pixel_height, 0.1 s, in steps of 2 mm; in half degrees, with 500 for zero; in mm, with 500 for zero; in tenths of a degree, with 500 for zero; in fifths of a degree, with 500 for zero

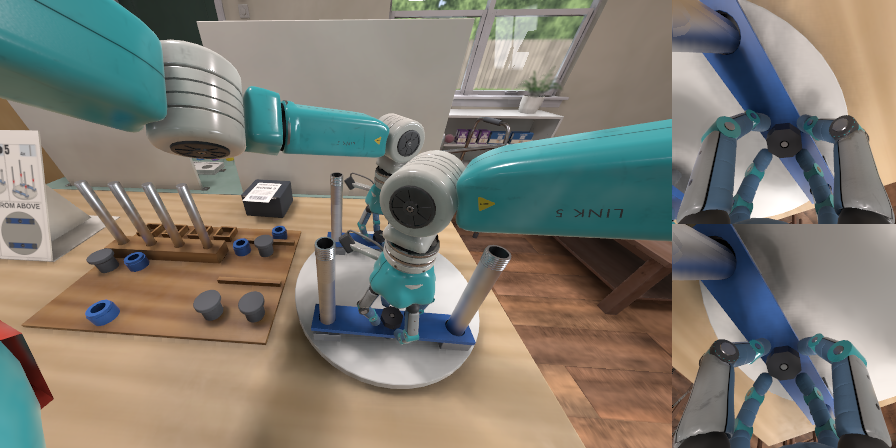R 87 319 198, 0 100 0, 99 0 17, 39, tips 0 -26 124, 27 0 123, 0 26 123, -26 0 123. L 102 321 397, -1 100 0, -20 0 98, 39, tips 0 26 123, 26 0 123, 0 -26 123, -26 0 123. Base. Head 32 36. Camera 1174, 0 59 81, 100 0 0

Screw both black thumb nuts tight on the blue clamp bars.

R392315427500500500499t500500500i499500500m500500500r500500500 L380234426500500500501t500500500i499500500m500500500r500500500 B500500500
